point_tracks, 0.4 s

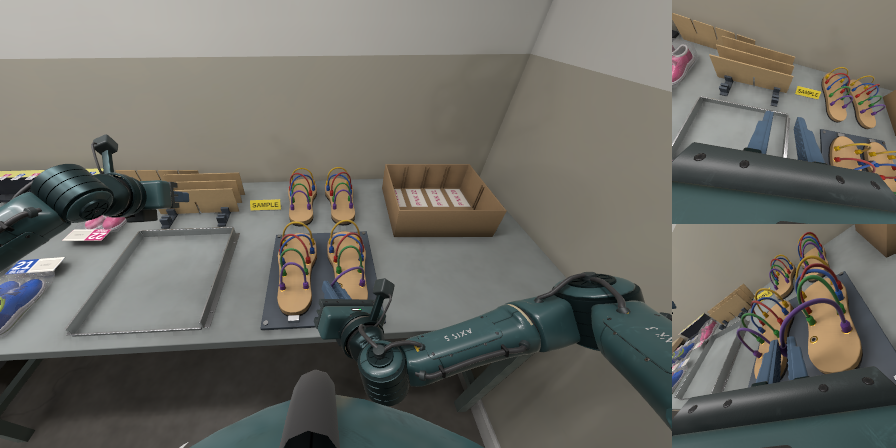R -10 131 534, -35 -32 88, 90 13 41, 11. L -344 -56 555, 1 -7 100, 100 -5 -2, 31. Base. Camera 540, 0 -75 -66
0: (355.0, 326.5, 0.428)
1: (323.4, 286.9, 0.527)
2: (337.1, 287.3, 0.540)
10: (127.7, 195.0, 0.436)
11: (184.9, 196.2, 0.555)
12: (161.5, 197.5, 0.556)
base: (0.000, 0.000, 0.000)

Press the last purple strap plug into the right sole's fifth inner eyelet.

0: (350.8, 328.2, 0.419)
1: (333.0, 294.9, 0.533)
2: (342.5, 293.3, 0.536)
10: (127.6, 194.9, 0.436)
11: (184.9, 196.2, 0.555)
12: (161.5, 197.4, 0.556)
